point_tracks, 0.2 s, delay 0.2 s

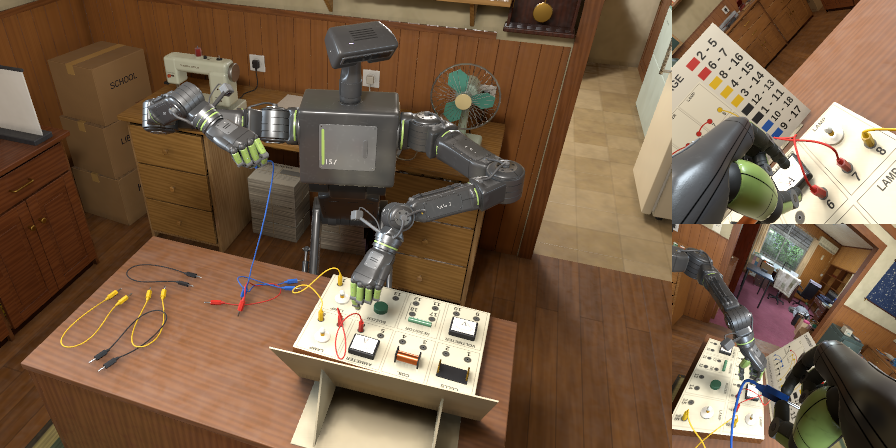R -182 -128 1274, 36 79 49, 75 7 -66, 1, tips 18 35 107, 19 56 108, 6 45 63, -10 43 56, -22 41 51. L 64 186 1319, -5 84 54, 57 -42 71, 12, tips 15 -28 125, 15 -66 126, 6 -44 74, -10 -40 66, -21 -39 60. Base. Camera 1827, 1 -82 -58
0: (233.6, 122.6, 1.215)
1: (254.1, 168.0, 1.280)
2: (259.8, 168.0, 1.267)
3: (0.018, 0.035, 0.107)
4: (0.019, 0.056, 0.108)
5: (0.006, 0.045, 0.063)
6: (-0.010, 0.043, 0.056)
7: (-0.022, 0.041, 0.051)
10: (365.2, 259.8, 1.254)
11: (364.9, 296.5, 1.330)
12: (357.8, 303.3, 1.307)
13: (0.015, -0.028, 0.125)
14: (0.015, -0.066, 0.126)
15: (0.006, -0.044, 0.074)
16: (-0.010, -0.040, 0.066)
17: (-0.021, -0.039, 0.060)
base: (0.000, 0.000, 0.000)

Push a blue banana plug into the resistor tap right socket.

0: (237.3, 100.1, 1.192)
1: (258.2, 147.3, 1.257)
2: (263.9, 147.1, 1.244)
3: (0.019, 0.045, 0.102)
4: (0.022, 0.044, 0.099)
5: (0.007, 0.045, 0.063)
7: (-0.021, 0.041, 0.051)
10: (365.3, 259.7, 1.254)
11: (365.1, 296.4, 1.330)
12: (358.0, 303.2, 1.307)
15: (0.007, -0.044, 0.074)
